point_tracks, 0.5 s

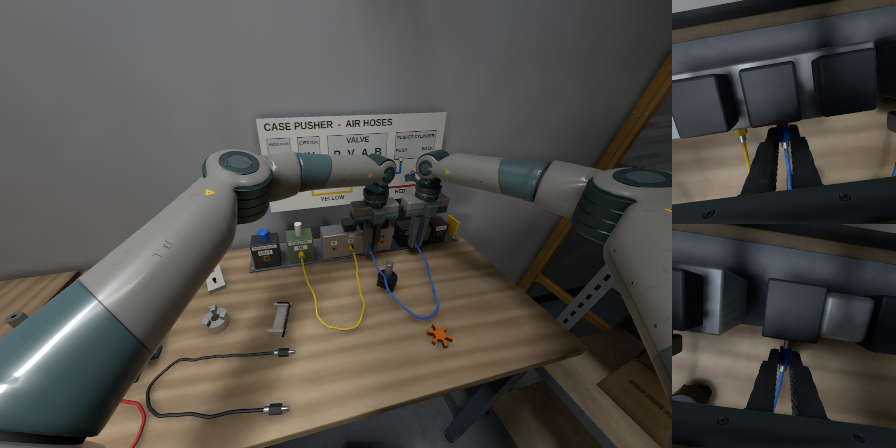R 259 60 736, 0 84 55, 98 -12 18, 15. L 108 79 710, 0 83 55, 98 -12 17, 15. Base. Camera 1362, 0 -83 -55
0: (421.6, 209.4, 0.670)
1: (409.0, 241.9, 0.732)
2: (418.9, 240.5, 0.739)
10: (372.4, 215.6, 0.644)
11: (374.3, 247.2, 0.713)
12: (363.7, 248.7, 0.707)
base: (0.000, 0.000, 0.000)

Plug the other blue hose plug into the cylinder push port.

0: (420.0, 207.9, 0.678)
1: (409.8, 239.9, 0.742)
2: (415.4, 239.1, 0.746)
10: (371.6, 214.0, 0.652)
11: (371.3, 245.7, 0.720)
12: (365.3, 246.5, 0.716)
